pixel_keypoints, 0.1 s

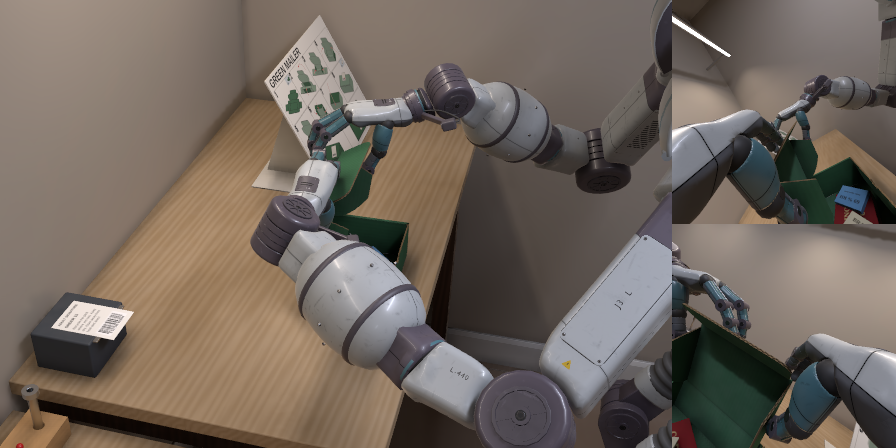R 6 -116 1702, -51 79 32, -85 -43 -30, 75, tips 22 10 154, 30 106 155, 6 106 155. L -18 -31 1545, 10 30 95, -11 95 -29, 104, tips 24 5 153, 29 -120 155, 6 -120 155. Base. Camera 1028, 1 -84 -54

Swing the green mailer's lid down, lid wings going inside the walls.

R536339506528434502487407505t503501500i500500500m500499500 L487447506494532504507437503t500497501i500501500m500500500 B500500500
